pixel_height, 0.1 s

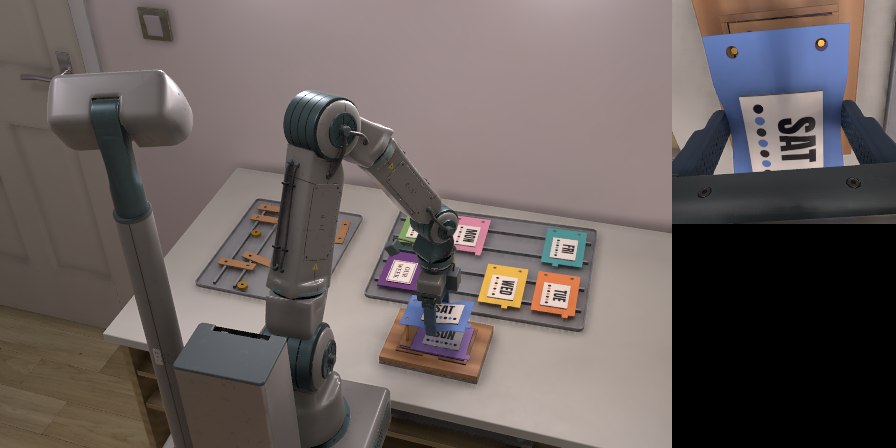R 124 1191 1297, 3 100 -4, 35 3 94, 87. Base. Camera 1285, -4 59 80, 100 6 0

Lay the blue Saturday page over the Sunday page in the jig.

R437315088500500500499
